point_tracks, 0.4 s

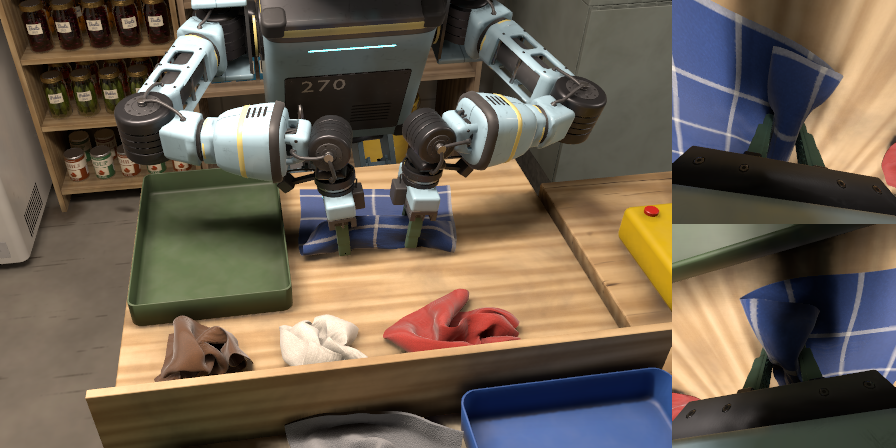R 12 32 1272, 10 78 62, -14 -60 78, 32. L 132 19 1283, -9 79 61, 14 62 -77, 30. Base. Camera 832, -1 -78 -62
0: (335.1, 186.4, 1.198)
1: (343.8, 249.8, 1.252)
2: (339.6, 231.8, 1.292)
10: (418.9, 178.8, 1.210)
11: (410.9, 242.1, 1.264)
12: (404.9, 224.8, 1.303)
base: (0.000, 0.000, 0.000)

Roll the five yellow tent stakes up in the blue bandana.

0: (335.1, 186.5, 1.197)
1: (343.4, 248.0, 1.255)
2: (340.0, 233.5, 1.288)
10: (419.0, 178.9, 1.210)
11: (410.3, 240.6, 1.267)
12: (405.4, 226.4, 1.299)
